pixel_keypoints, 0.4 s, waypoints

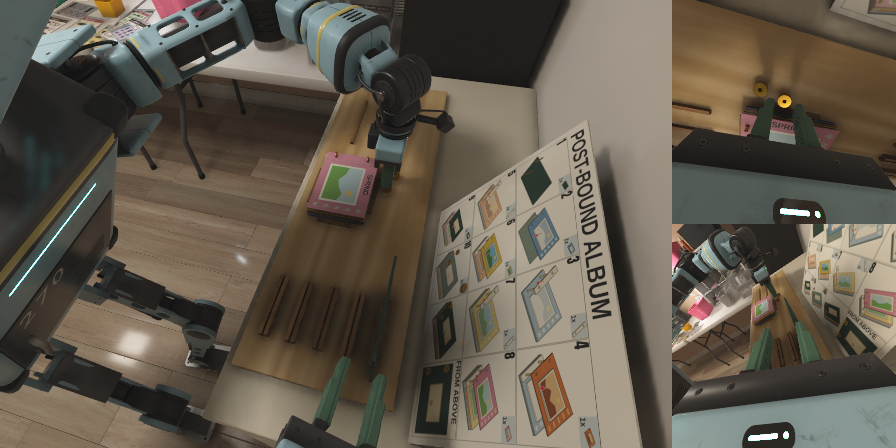R 26 169 406, 30 -58 75, 90 43 -3, 33. L 106 -98 750, 3 57 82, -26 80 -54, 28. Camera 1436, -4 -58 -81

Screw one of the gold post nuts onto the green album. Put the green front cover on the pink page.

R502894689508748642549767627 L558357500
